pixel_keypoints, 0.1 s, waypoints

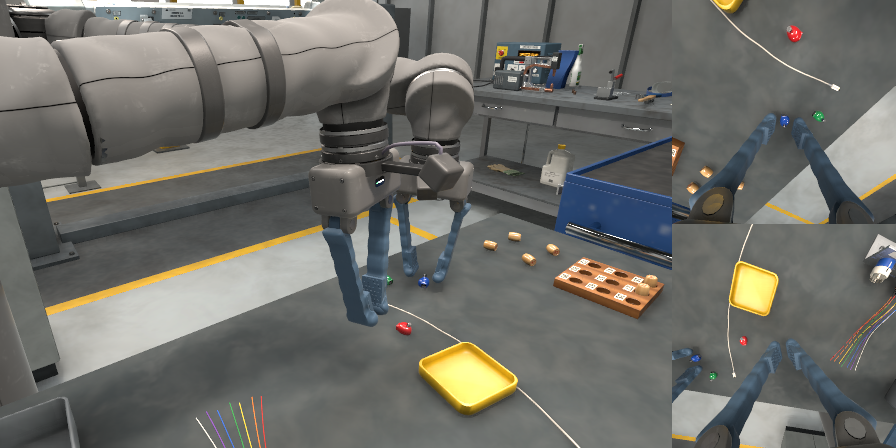R 33 88 486, 9 94 34, -54 34 -77, 8. L 133 65 680, 1 92 40, -90 -16 40, 26. Camera 359, 0 -92 -40

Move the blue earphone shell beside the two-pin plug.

R522462502537611505523634498 L593467512573573511602583511
